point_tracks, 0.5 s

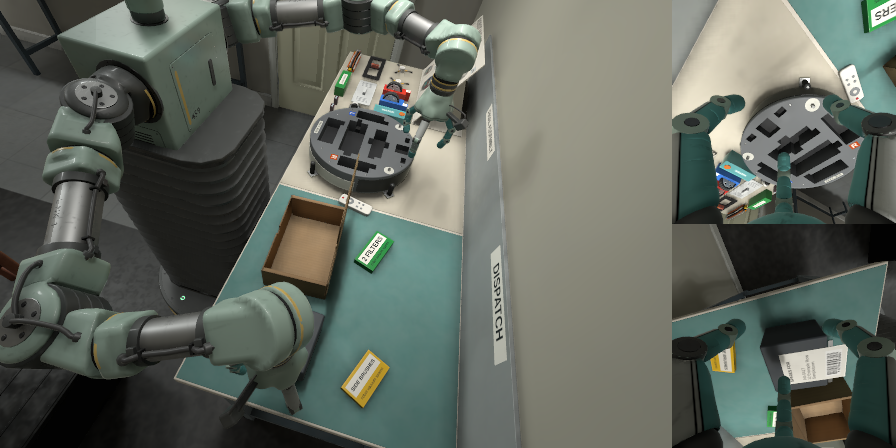R -101 247 539, -12 58 80, -50 -74 45, 97, tips 0 -56 147, 49 28 147, -49 28 147. L 224 -220 848, -12 59 80, -50 66 -56, 98, tips 0 57 146, 49 -28 146, -49 -28 146. Base. Camera 710, 11 -59 -80
0: (273.1, 350.2, 0.442)
1: (290.5, 402.8, 0.512)
2: (261.7, 337.6, 0.565)
3: (0.000, -0.056, 0.147)
4: (0.049, 0.028, 0.147)
5: (-0.049, 0.028, 0.147)
10: (435.8, 100.0, 0.752)
11: (411.2, 152.3, 0.815)
12: (426.5, 129.5, 0.881)
13: (0.000, 0.057, 0.146)
14: (0.049, -0.028, 0.146)
15: (-0.049, -0.028, 0.146)
base: (0.000, 0.000, 0.000)

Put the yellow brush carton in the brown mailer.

0: (361.7, 345.2, 0.483)
1: (373.8, 388.5, 0.560)
2: (326.9, 339.9, 0.599)
3: (0.000, -0.056, 0.146)
10: (435.6, 99.7, 0.752)
11: (411.0, 152.0, 0.815)
12: (426.4, 129.3, 0.881)
14: (0.049, -0.029, 0.146)
15: (-0.049, -0.029, 0.146)
